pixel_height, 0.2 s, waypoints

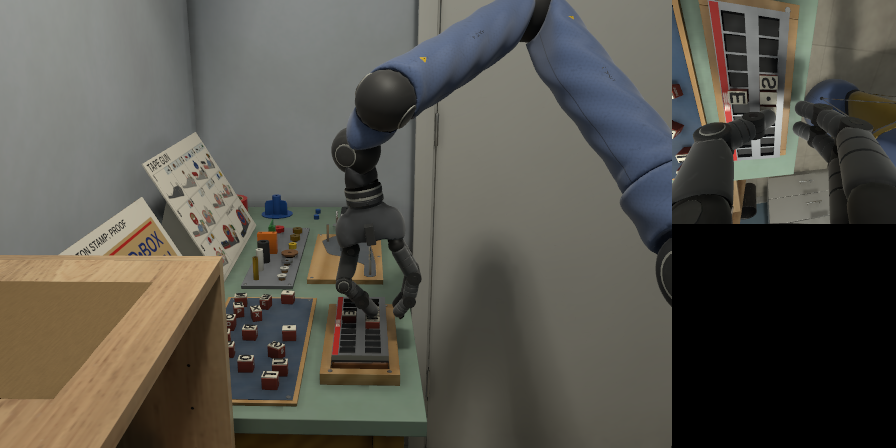R 74 441 981, 17 98 -1, 98 -17 -4, 23, tips 0 -22 175, 15 24 178, -15 23 178. Base. Camera 523, 0 29 96, 100 1 0

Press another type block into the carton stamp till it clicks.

R378299093500501500507t500492503i500500500m500500500 B500500500
